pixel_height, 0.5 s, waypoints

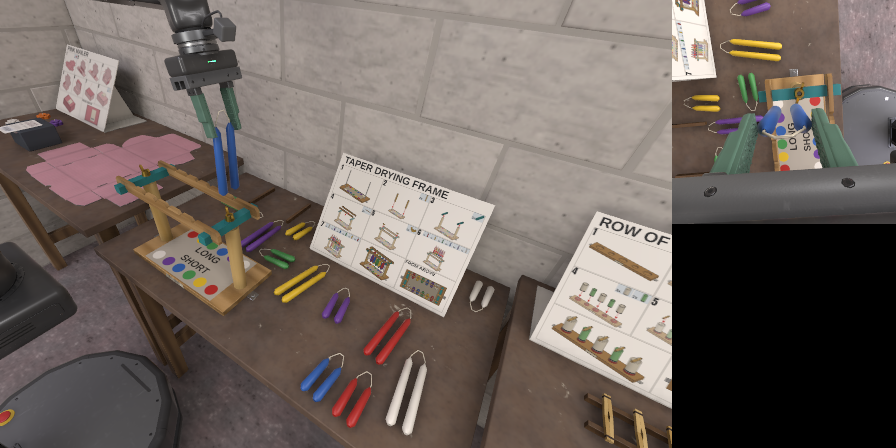R -192 228 569, 21 97 -14, -55 0 -83, 47. Base. Camera 649, 5 61 79, 100 -8 0

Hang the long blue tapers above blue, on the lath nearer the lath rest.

R197123388496499495498
